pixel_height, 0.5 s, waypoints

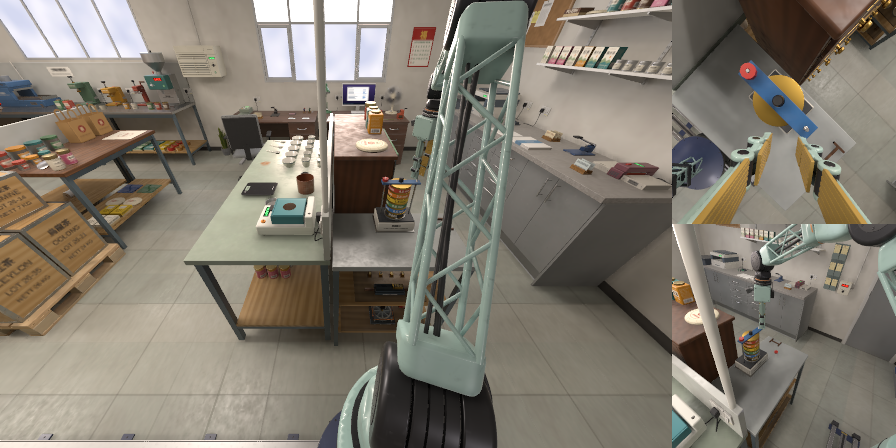R 382 463 952, -1 100 0, 80 1 60, 42. Base. Camera 805, 0 63 78, 100 0 0

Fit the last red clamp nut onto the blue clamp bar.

R433185281500457499506
